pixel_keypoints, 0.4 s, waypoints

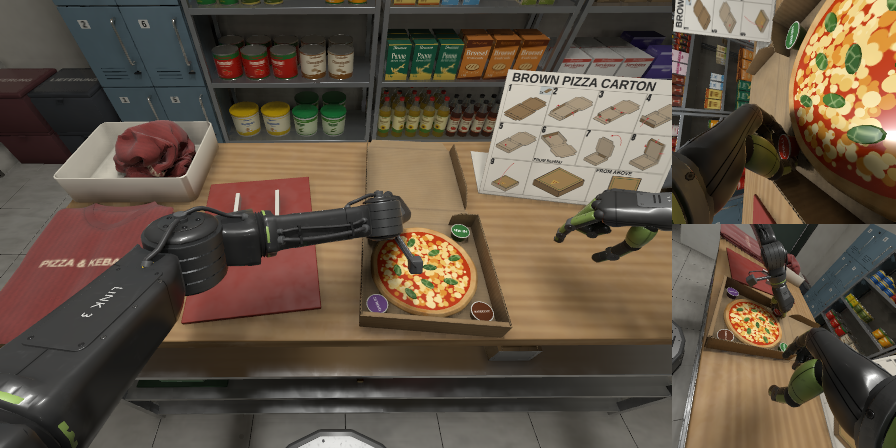R 419 38 530, -15 59 80, -85 -49 20, 32, tips 15 14 124, 15 79 126, 7 43 74, -10 40 66, -21 39 59. L 103 8 732, -31 29 91, -77 49 -42, 20, tips 15 -22 124, 15 -69 125, 6 -45 63, -10 -42 56, -22 -42 51. Base. Head 0 49. Camera 577, 0 -66 -75

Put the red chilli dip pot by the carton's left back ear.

R808465500756542501729522499t500500500i500500500m500500500r500500500l500500500 L568479500535511498549497502t500507500i500492500m500500501r500500500l500500500 B500500500 E501499
